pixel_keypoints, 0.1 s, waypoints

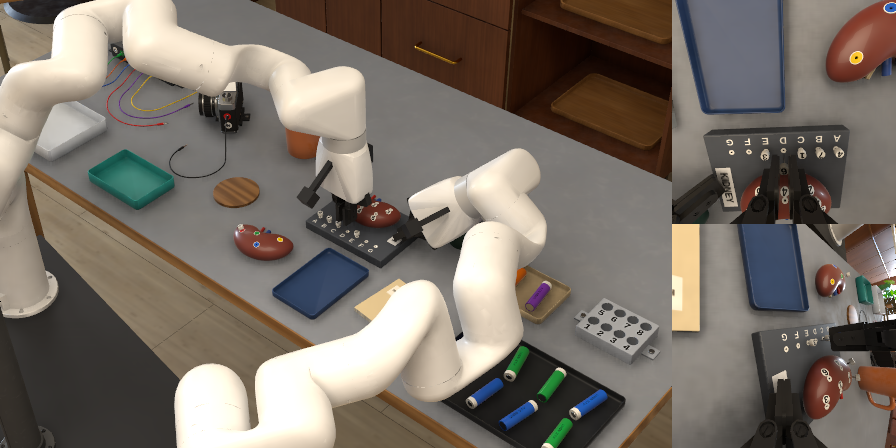R 127 14 1991, -66 38 65, -46 -88 5, 0. L 19 -26 2000, 3 77 64, -73 -42 54, 8. Camera 1332, -3 -77 -64

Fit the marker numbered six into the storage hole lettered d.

R618480504573529504566511504 L509398501506475500514482502
